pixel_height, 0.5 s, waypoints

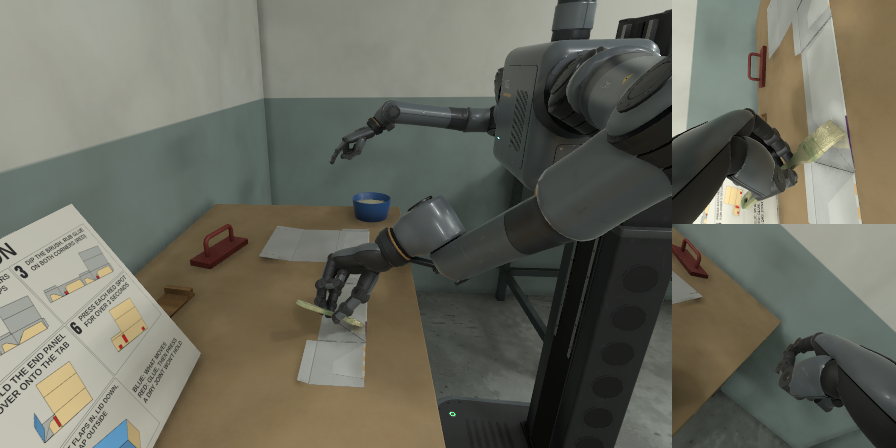R 46 308 1360, -18 98 0, -98 -18 0, 0, tips 35 77 94, 30 110 121, 6 40 65, -13 37 59. L -9 381 570, -49 76 -43, 65 -1 -76, 7, tips 17 -34 123, 24 -58 125, 6 -58 124, -14 -43 56. Base. Camera 440, 0 37 93, 100 1 0

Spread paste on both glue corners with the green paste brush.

R349162133t501500501i500500500m500500500r500500500 L332310060500500500493t502481493i499512496m500508496r500500500 B500500500
